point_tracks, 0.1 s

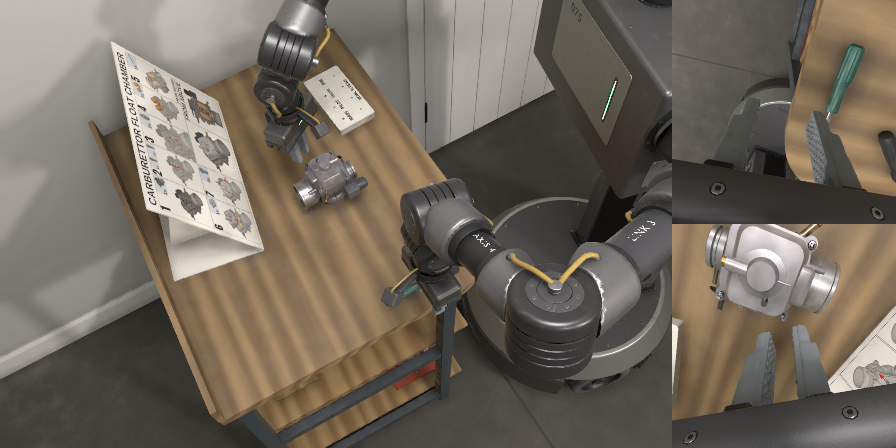R -71 -143 1341, 13 49 86, -47 80 -39, 16. L 164 126 1179, 12 49 86, -46 -74 49, 40. Base. Camera 1989, -12 -49 -86
0: (287.1, 111.9, 1.238)
1: (303.3, 143.7, 1.348)
2: (294.4, 157.5, 1.334)
10: (429.9, 265.5, 1.076)
11: (420.8, 282.3, 1.194)
12: (439.1, 309.6, 1.165)
base: (0.000, 0.000, 0.000)

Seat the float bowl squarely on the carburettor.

0: (286.6, 111.4, 1.237)
1: (302.9, 143.1, 1.347)
2: (294.0, 157.0, 1.333)
10: (429.8, 265.6, 1.076)
11: (420.7, 282.4, 1.194)
12: (439.0, 309.7, 1.165)
